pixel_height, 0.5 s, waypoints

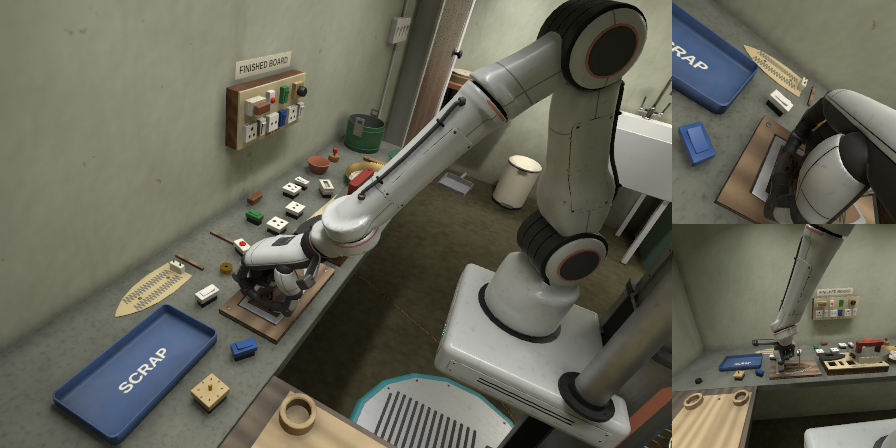R -41 621 580, -1 100 0, -89 -1 45, 12, tips 24 42 154, 25 89 157, 9 61 96, -14 57 86, -30 57 77. Camera 642, 10 56 82, 99 -17 0

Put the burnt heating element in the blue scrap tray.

R266284077501501499488t502519492i503481491m500501494r499502494l500501496
